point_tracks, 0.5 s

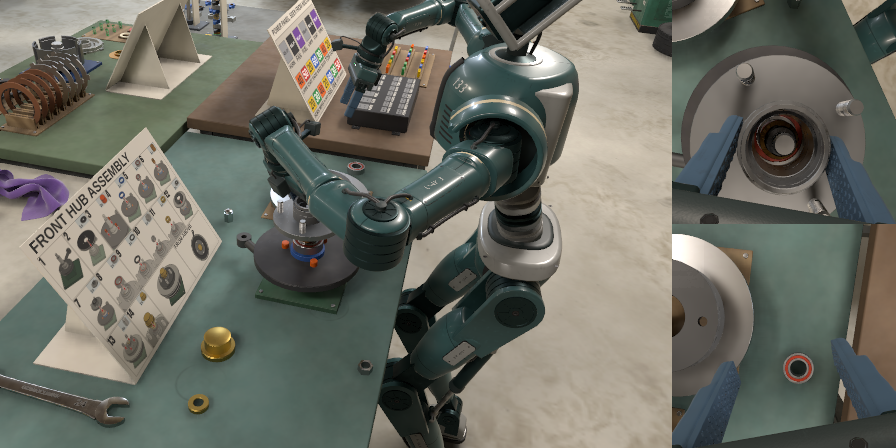R 29 -303 1574, -39 78 50, -12 -58 81, 70. L -52 -35 1192, 27 60 75, 65 46 -61, 61. Base. Camera 845, 6 -82 -57
0: (365.5, 62.0, 1.514)
1: (348.8, 112.1, 1.538)
2: (343.9, 97.3, 1.610)
10: (287.5, 163.1, 1.102)
11: (321.3, 214.5, 1.168)
12: (295.2, 195.9, 1.217)
base: (0.000, 0.000, 0.000)

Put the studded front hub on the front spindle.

0: (366.0, 61.9, 1.515)
1: (349.1, 112.0, 1.538)
2: (344.3, 97.2, 1.610)
10: (287.7, 166.5, 1.106)
11: (319.4, 215.9, 1.175)
12: (297.3, 200.0, 1.217)
